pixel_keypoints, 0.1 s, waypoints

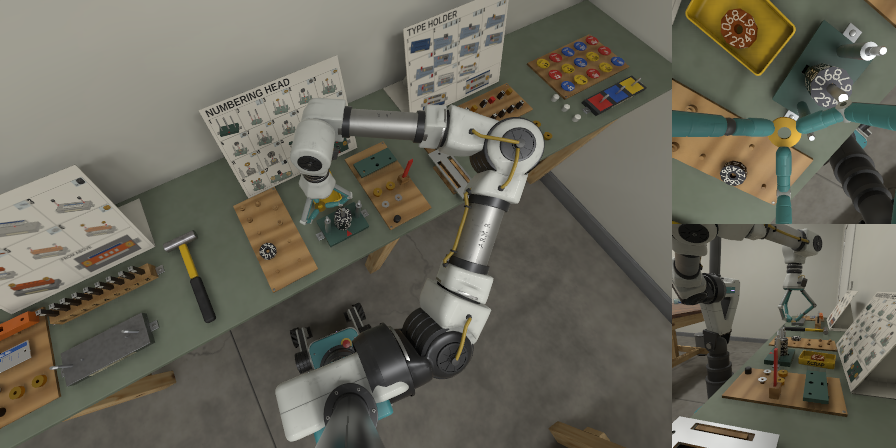R -44 -41 818, 0 36 93, 53 79 -30, 24, tips 0 -17 166, 17 10 167, -17 9 167. Camera 868, 0 -36 -93

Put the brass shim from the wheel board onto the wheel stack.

R498448500496471498502483503t500511494i484491491m515491491
